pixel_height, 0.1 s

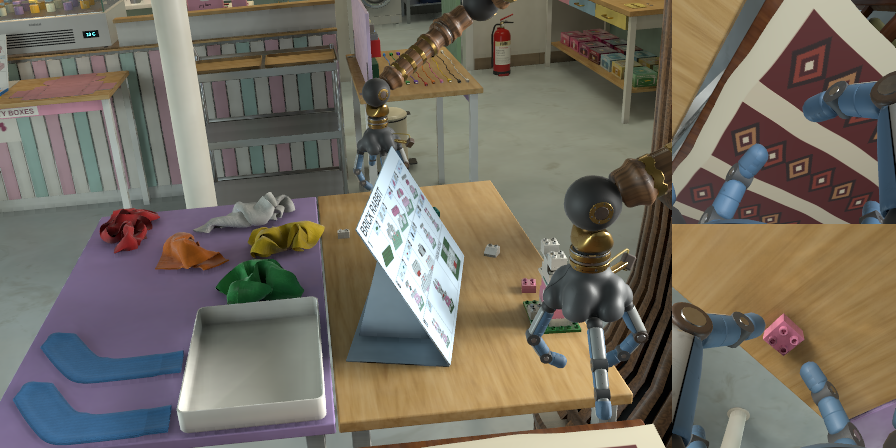R 70 863 2207, 0 100 0, -99 0 -15, 55, tips 0 -38 178, 146 0 158, 0 37 179, -146 0 158. L 342 751 1056, 0 100 0, 100 0 -9, 53, tips 0 36 166, 146 0 158, 0 -36 166, -146 0 158. Base. Camera 909, -3 41 91, 100 8 0

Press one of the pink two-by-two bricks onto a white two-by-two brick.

R381187029500500500493t500504500i500500500m500495500 L582362158t500500500i500500500m500500499r500500501 B500500500
